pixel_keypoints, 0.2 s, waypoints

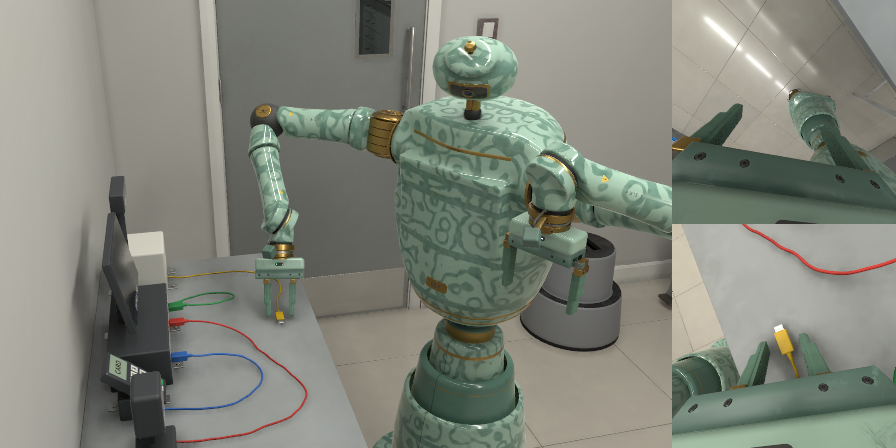R -129 200 1615, 1 100 -8, -100 1 -2, 43. L 332 111 1144, -1 91 42, -68 -32 66, 110. Camera 886, 1 -91 -42

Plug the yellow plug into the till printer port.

R443550500449627500439627500 L710500500667577500736622500
